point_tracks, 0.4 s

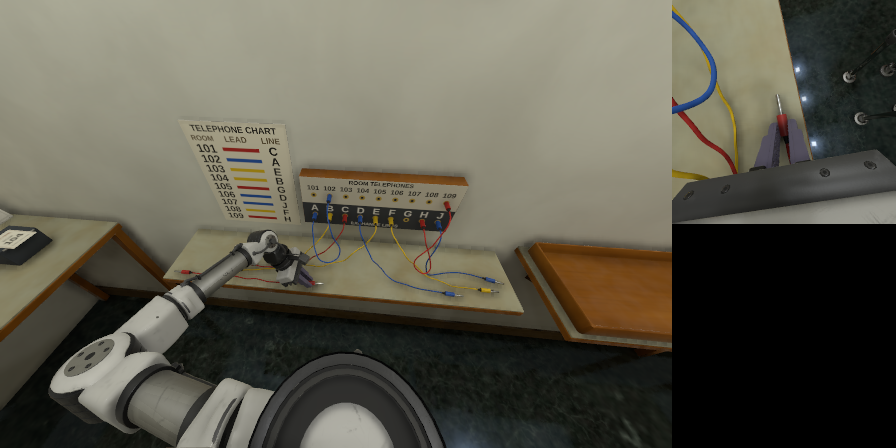R -93 193 753, 49 64 59, -9 71 -70, 13. Base. Camera 688, 0 -70 -71
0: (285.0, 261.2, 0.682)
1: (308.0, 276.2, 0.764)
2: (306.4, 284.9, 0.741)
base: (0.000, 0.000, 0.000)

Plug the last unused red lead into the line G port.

0: (284.2, 256.7, 0.667)
1: (307.5, 274.1, 0.745)
2: (306.4, 279.4, 0.731)
